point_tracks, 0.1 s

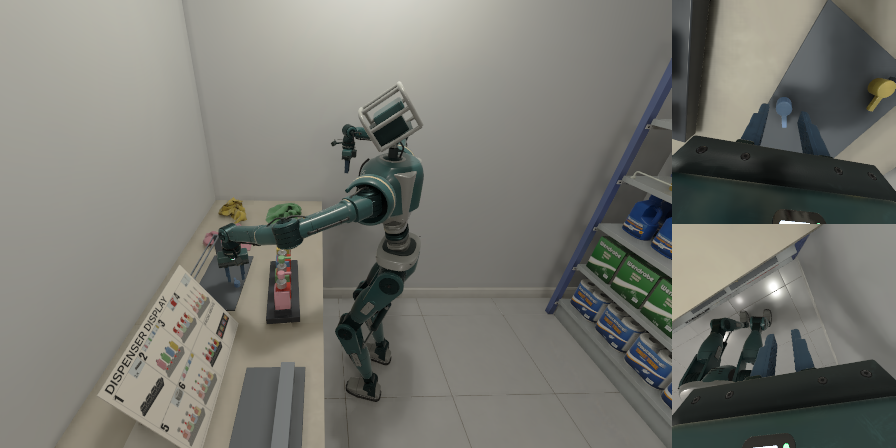R 59 -291 1712, -4 87 50, 21 -48 85, 22. L -399 213 1267, -3 87 50, -95 13 -30, 41. Base. Camera 883, 4 -87 -50
0: (347.3, 147.2, 1.653)
1: (345.3, 170.4, 1.695)
2: (346.6, 167.8, 1.730)
10: (231.3, 251.6, 1.207)
11: (227.1, 277.7, 1.258)
12: (243.1, 274.9, 1.276)
base: (0.000, 0.000, 0.000)

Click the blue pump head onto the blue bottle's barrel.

10: (232.1, 256.2, 1.217)
11: (227.8, 281.8, 1.268)
12: (243.7, 279.0, 1.287)
